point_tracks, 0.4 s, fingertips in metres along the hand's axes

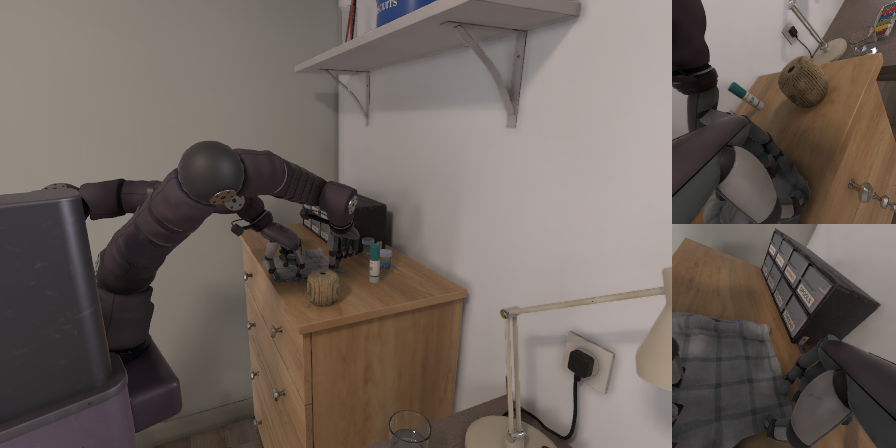R -4 123 1064, -12 95 29, 26 -25 93, 14, tips 16 21 140, 15 65 140, 7 35 80, -9 32 70, -22 32 63. L -134 140 1001, 1 93 38, -100 -2 9, 15, tips 15 -20 139, 15 -64 140, 6 -35 80, -9 -32 70, -22 -32 63. Camera 410, 0 -97 -26
0: (338.6, 226.4, 1.029)
1: (331.9, 268.5, 1.048)
2: (335.0, 264.2, 1.079)
3 thumb: (0.016, 0.021, 0.140)
4 index: (0.015, 0.065, 0.140)
5 middle: (0.007, 0.035, 0.080)
6 ring: (-0.009, 0.032, 0.070)
7 little: (-0.022, 0.032, 0.063)
10: (281.7, 234.5, 0.955)
11: (278.3, 275.3, 1.002)
12: (291.1, 275.7, 0.999)
13 thumb: (0.015, -0.020, 0.139)
14 index: (0.015, -0.064, 0.140)
15 middle: (0.006, -0.035, 0.080)
16 ring: (-0.009, -0.032, 0.070)
17 little: (-0.022, -0.032, 0.063)

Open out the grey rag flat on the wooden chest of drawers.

0: (338.8, 227.2, 1.028)
1: (332.4, 268.9, 1.050)
2: (334.9, 265.6, 1.075)
3 thumb: (0.015, 0.026, 0.140)
4 index: (0.015, 0.059, 0.140)
5 middle: (0.007, 0.035, 0.079)
7 little: (-0.022, 0.032, 0.062)
10: (282.4, 236.0, 0.955)
11: (280.1, 276.9, 1.001)
12: (290.4, 277.3, 0.998)
13 thumb: (0.015, -0.025, 0.139)
14 index: (0.015, -0.058, 0.141)
16 ring: (-0.009, -0.032, 0.071)
